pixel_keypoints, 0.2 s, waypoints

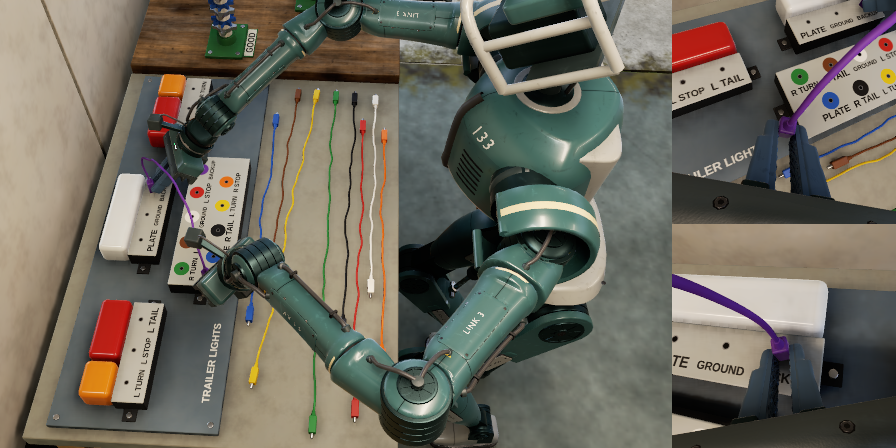R -360 -82 1447, -65 58 50, -29 -79 54, 12. L -210 89 1207, -48 15 86, 61 -65 45, 12. Base. Camera 1214, 0 -57 -83

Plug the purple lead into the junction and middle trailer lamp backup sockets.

R354383501323451499321427503 L399567500378572498370584502 B500500500
